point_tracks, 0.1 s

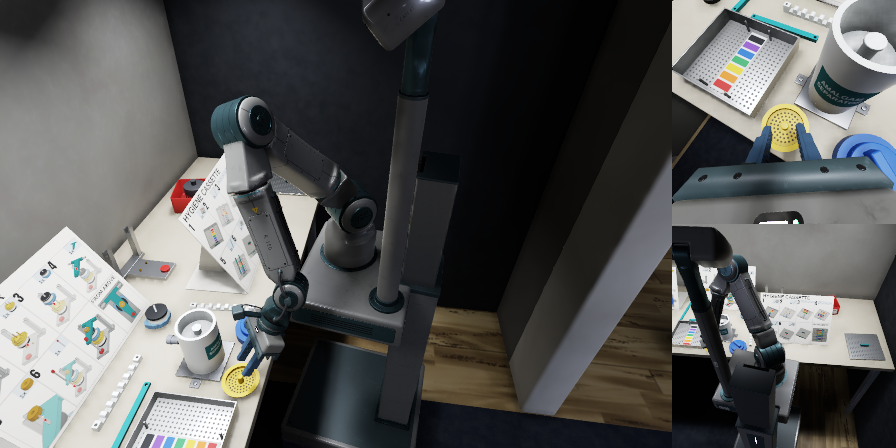R -209 322 913, -51 80 31, -44 -55 71, 34. Base. Camera 879, 1 -79 -61
0: (268.1, 324.8, 0.876)
1: (247.7, 372.0, 0.894)
2: (241.2, 353.3, 0.932)
base: (0.000, 0.000, 0.000)

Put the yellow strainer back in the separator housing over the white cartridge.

0: (266.7, 329.4, 0.883)
1: (246.5, 376.2, 0.901)
2: (240.1, 357.5, 0.939)
